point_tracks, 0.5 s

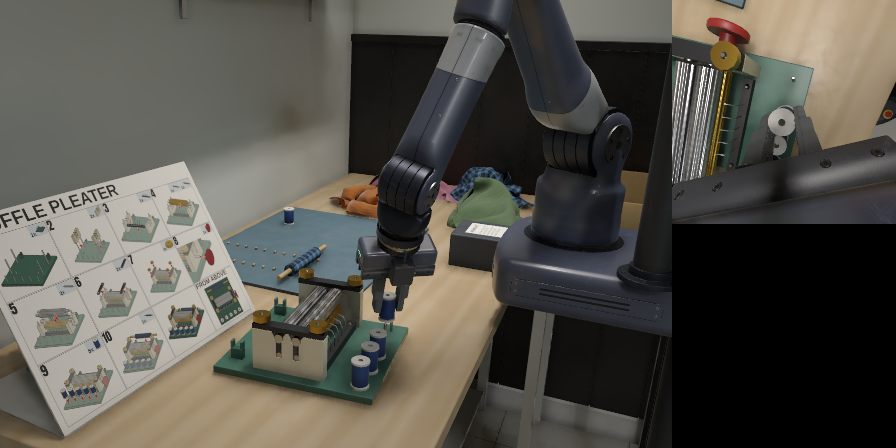R 82 124 991, -8 79 60, 98 -4 18, 24. Base. Camera 510, 2 -95 -31
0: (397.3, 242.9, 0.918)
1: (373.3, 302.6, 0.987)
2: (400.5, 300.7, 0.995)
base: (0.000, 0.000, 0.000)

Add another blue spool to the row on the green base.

0: (396.5, 244.6, 0.923)
1: (374.3, 303.8, 0.991)
2: (397.8, 302.1, 0.999)
base: (0.000, 0.000, -0.001)
